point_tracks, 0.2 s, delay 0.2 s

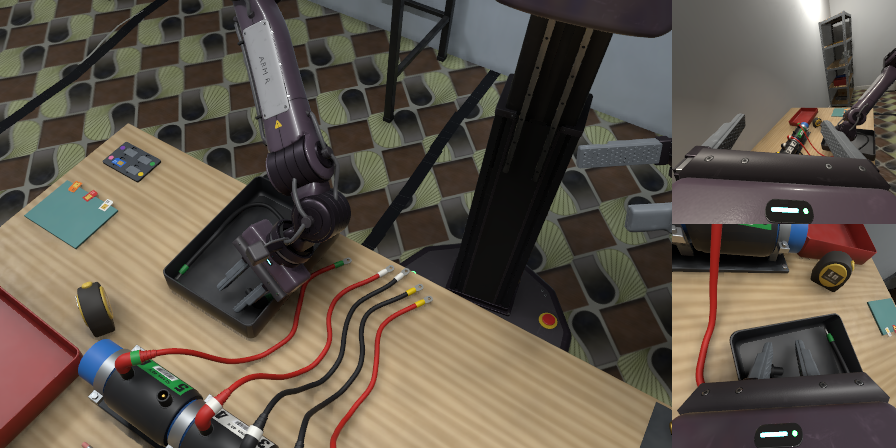R -158 108 979, -66 58 47, -62 -78 10, 32. L 241 -34 545, -100 6 4, 1 -49 87, 110. Camera 875, 0 -61 -79
0: (281.2, 249.5, 0.922)
1: (243.3, 306.4, 0.976)
2: (223.1, 279.8, 0.981)
10: (756.6, 174.3, 0.540)
11: (588.2, 153.3, 0.602)
12: (645.3, 219.9, 0.489)

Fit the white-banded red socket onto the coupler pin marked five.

0: (285.5, 236.6, 0.901)
1: (247.1, 296.0, 0.955)
2: (226.4, 269.1, 0.960)
10: (756.5, 174.1, 0.540)
11: (588.2, 153.2, 0.602)
12: (645.3, 219.6, 0.489)
